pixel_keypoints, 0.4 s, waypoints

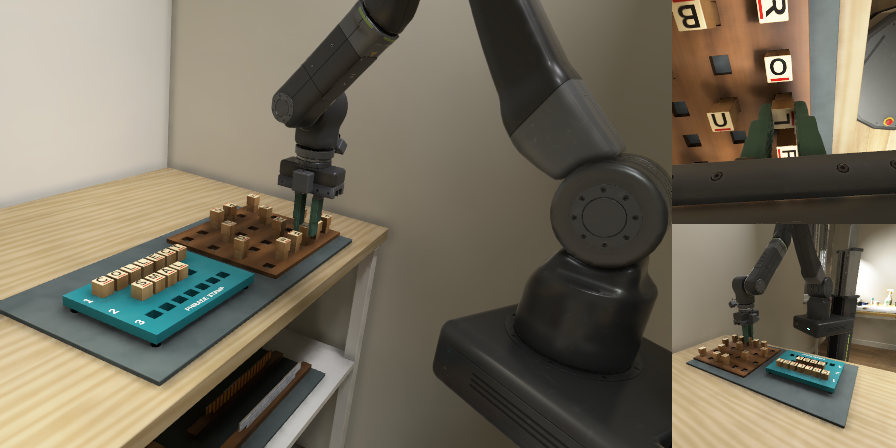R -56 6 1003, -13 93 34, 90 25 -35, 19. Base. Camera 403, 13 -93 -34

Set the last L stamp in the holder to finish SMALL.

R475367472463462470473466476
